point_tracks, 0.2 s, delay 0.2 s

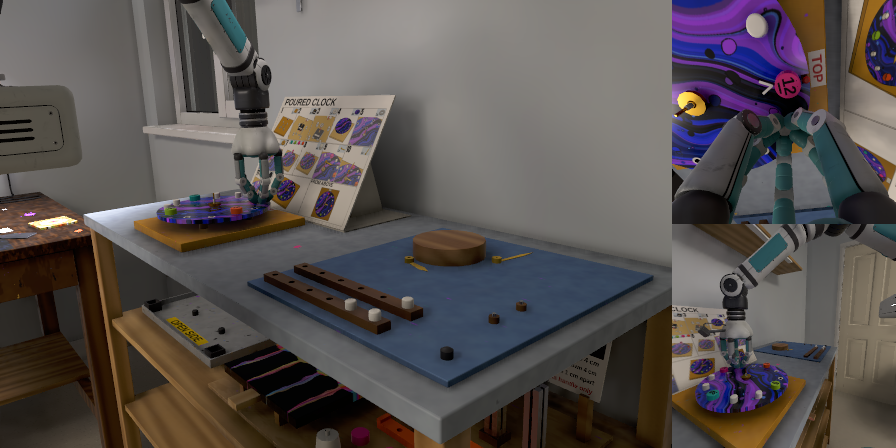R -166 -61 1220, 5 97 24, 88 7 -46, 11, tips 0 -12 147, 13 -4 147, 8 12 146, -8 11 147, -12 -4 147. Base. Camera 295, -4 -97 -24
0: (254.2, 139.2, 1.192)
1: (252.8, 194.5, 1.227)
2: (264.5, 195.2, 1.213)
3: (0.000, -0.012, 0.147)
4: (0.013, -0.004, 0.147)
5: (0.008, 0.012, 0.146)
6: (-0.008, 0.011, 0.147)
7: (-0.012, -0.004, 0.147)
base: (0.000, 0.000, 0.000)

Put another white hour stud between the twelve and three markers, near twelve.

0: (254.2, 138.3, 1.191)
1: (251.5, 193.7, 1.228)
2: (265.7, 194.5, 1.211)
3: (0.000, -0.016, 0.147)
4: (0.017, -0.005, 0.147)
5: (0.011, 0.015, 0.147)
6: (-0.011, 0.014, 0.147)
7: (-0.016, -0.005, 0.147)
